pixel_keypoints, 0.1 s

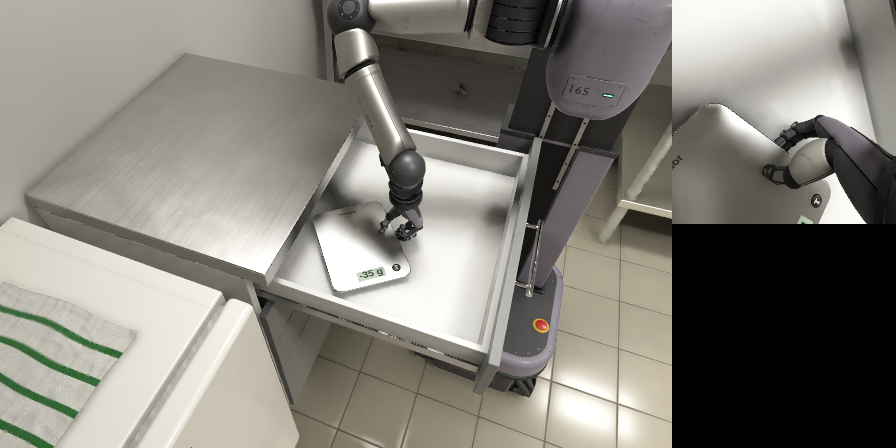R 121 18 1007, -52 59 62, 85 28 45, 28, tips 13 19 105, 20 59 106, 6 60 105, -8 34 55. Camera 810, -4 -64 -77

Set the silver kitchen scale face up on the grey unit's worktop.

R583463500539508498559518501t500500500i500500500m500499500r500500500
